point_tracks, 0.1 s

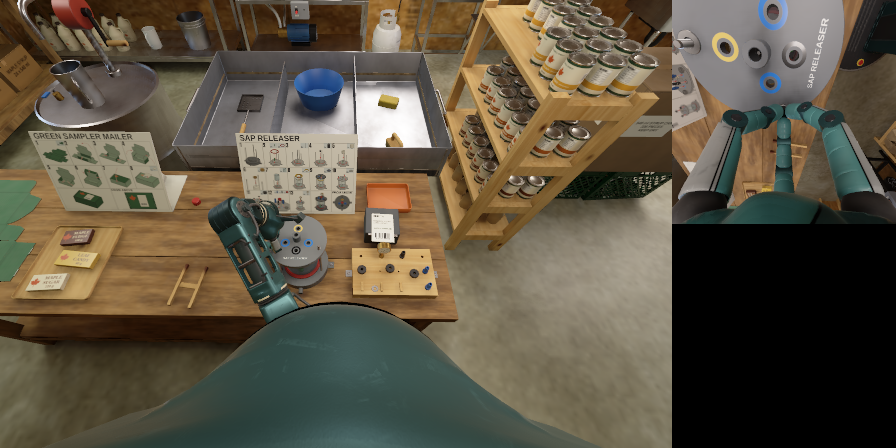R -179 56 782, 0 54 84, -42 77 -49, 6, tips 0 -10 152, 9 5 152, -11 7 152. Base. Head 1 57. Camera 900, 0 -54 -84
0: (261.6, 219.5, 0.681)
1: (273.5, 239.2, 0.788)
2: (268.6, 246.7, 0.776)
3: (0.000, -0.010, 0.152)
4: (0.009, 0.005, 0.152)
5: (-0.011, 0.007, 0.152)
base: (0.000, 0.000, 0.000)
head: (0.026, 1.001)

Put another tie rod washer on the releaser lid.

0: (261.6, 218.8, 0.681)
1: (273.0, 239.4, 0.787)
2: (269.2, 245.1, 0.777)
3: (0.000, 0.004, 0.144)
4: (-0.009, -0.005, 0.139)
5: (0.008, -0.004, 0.139)
base: (0.000, 0.000, -0.001)
